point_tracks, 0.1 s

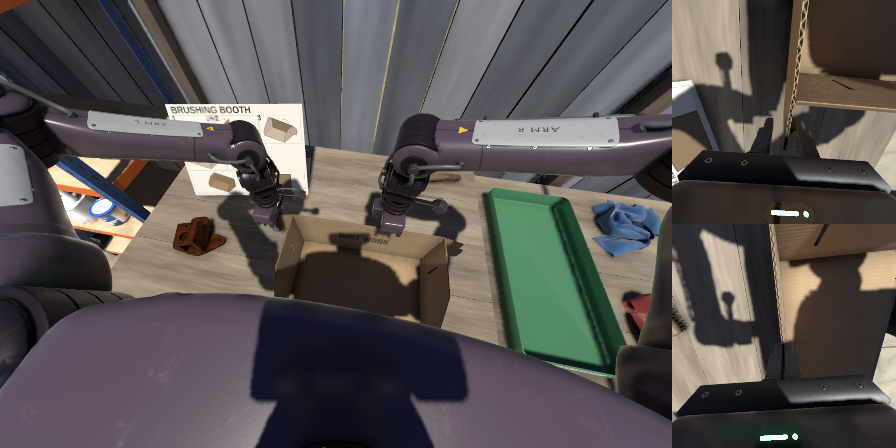R 131 15 596, 0 49 87, -17 86 -49, 2. L -174 -5 672, 0 50 87, -18 85 -49, 30. Base. Camera 679, 0 -50 -87
0: (394.4, 203.0, 0.492)
1: (384.4, 225.2, 0.601)
2: (383.8, 232.4, 0.591)
10: (266.4, 197.6, 0.568)
11: (274.4, 228.6, 0.660)
12: (279.4, 214.5, 0.684)
base: (0.000, 0.000, 0.000)

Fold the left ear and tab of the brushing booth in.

0: (393.7, 204.9, 0.497)
1: (383.9, 226.9, 0.606)
2: (383.4, 233.5, 0.596)
10: (267.1, 198.9, 0.566)
11: (273.3, 235.9, 0.648)
12: (281.6, 210.1, 0.692)
